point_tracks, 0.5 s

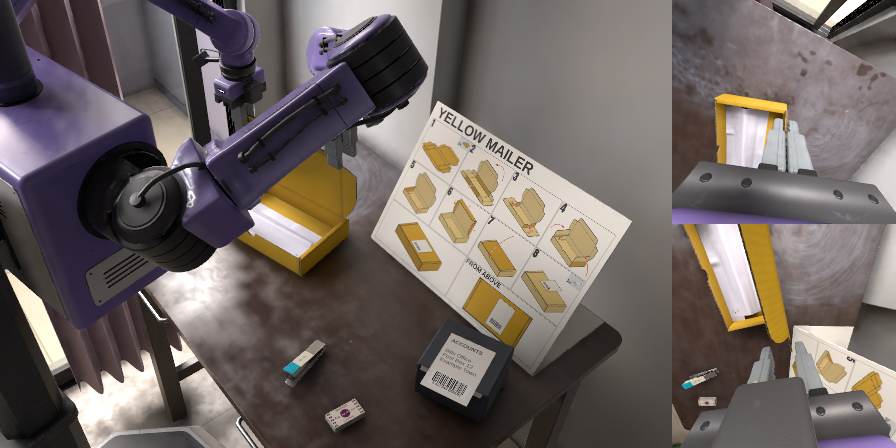R 11 -124 1248, 6 69 72, 63 -59 51, 30. L -187 -197 1416, 0 74 67, 63 -52 58, 6. Base. Camera 957, 0 -74 -67
0: (337.3, 99.0, 1.162)
1: (332.3, 161.2, 1.236)
2: (349.5, 146.4, 1.261)
10: (238.1, 74.1, 1.336)
11: (247.9, 123.4, 1.424)
12: (238.8, 129.0, 1.409)
base: (0.000, 0.000, 0.000)

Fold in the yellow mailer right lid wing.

0: (351.1, 123.7, 1.204)
1: (342.5, 184.2, 1.271)
2: (358.2, 171.9, 1.298)
10: (238.1, 74.2, 1.336)
11: (246.9, 124.0, 1.422)
12: (239.9, 128.4, 1.411)
